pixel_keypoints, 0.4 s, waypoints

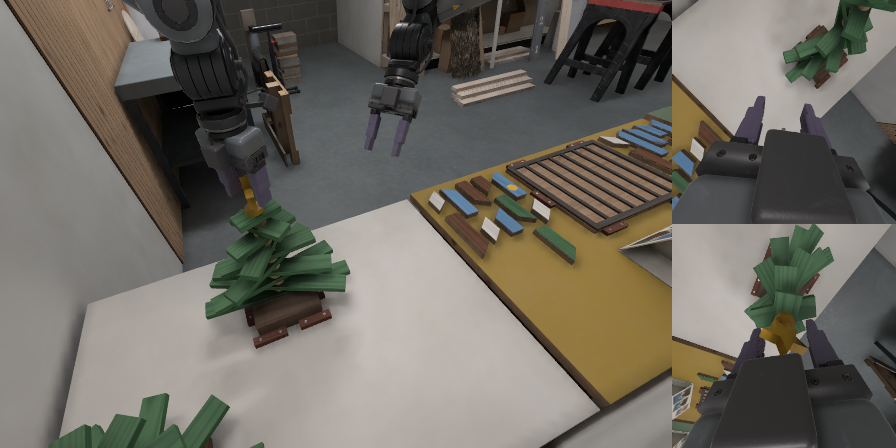R -157 -57 544, 6 71 70, -88 -29 37, 60. L 101 -166 659, -23 94 24, -87 -31 38, 52. Base. Camera 696, -6 -71 -70

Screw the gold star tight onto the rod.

R391359500418451526406452474 L561299499 B500500500
